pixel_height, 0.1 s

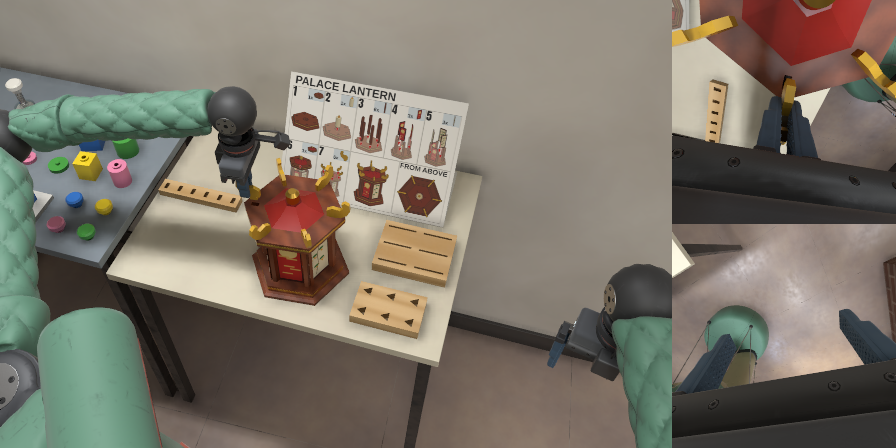R 363 896 435, 0 100 0, 87 0 -50, 110. L -202 993 903, -1 100 0, -21 0 -98, 8. Base. Camera 1236, -1 78 63, 100 2 0

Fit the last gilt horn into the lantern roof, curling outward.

R593375340 L245190237500500500492 B500500500
